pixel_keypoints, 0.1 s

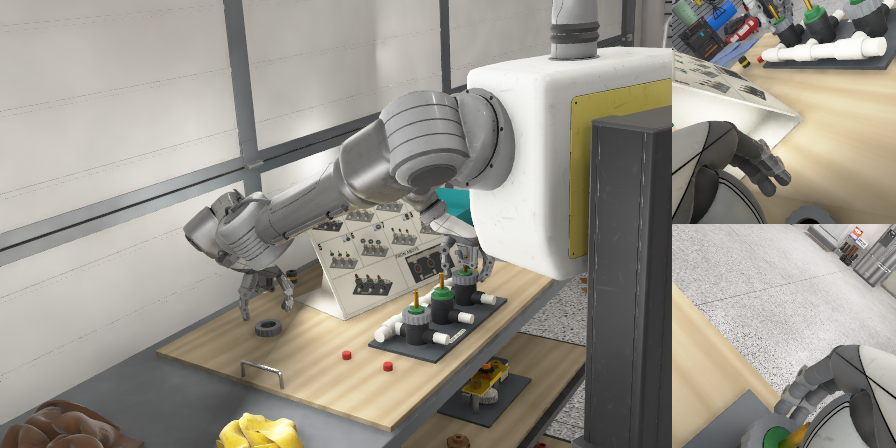R 294 111 1730, 7 95 30, 93 5 -37, 60, tips 12 13 134, 25 88 135, 7 89 136, -11 43 71. L -152 190 1680, 8 95 30, -88 21 -44, 77, tips 11 -4 134, 26 -97 136, 6 -97 135, -11 -43 71. Base. Camera 741, -7 -95 -30

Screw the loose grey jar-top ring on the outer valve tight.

R626497500611570499643573501t500500500i500500500m500501499r500500500 L425551500t500499500i500500500m500500500r500500500 B500500500
